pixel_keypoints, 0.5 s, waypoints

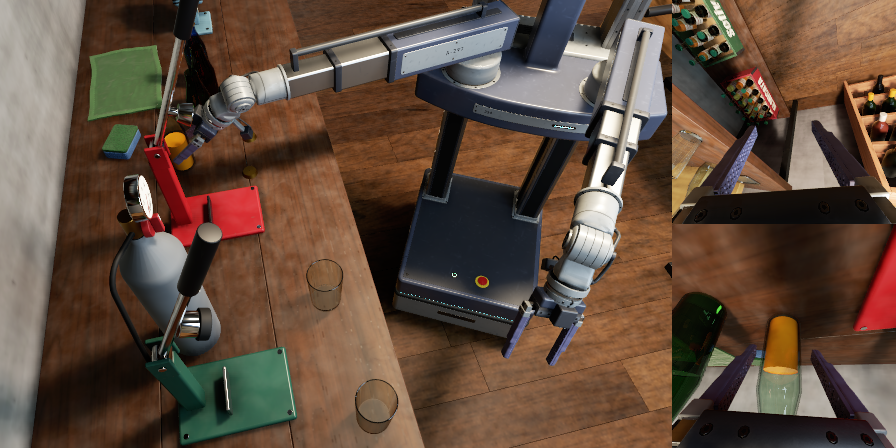R -368 -189 1193, -67 36 65, -13 81 -58, 80. L 363 244 919, -22 87 45, 97 18 12, 80. Camera 932, -1 -58 -82

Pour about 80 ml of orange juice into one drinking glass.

R362344502342366495332396510 L718617500
